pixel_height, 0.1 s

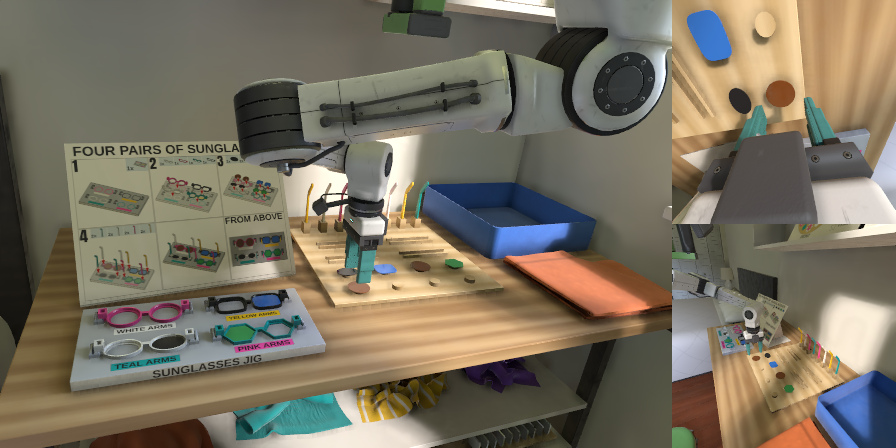R 85 442 866, 0 100 -1, 32 -1 -95, 56. Base. Camera 508, 3 37 93, 100 -9 0

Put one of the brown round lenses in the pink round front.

R359272054500500500500 B500500500
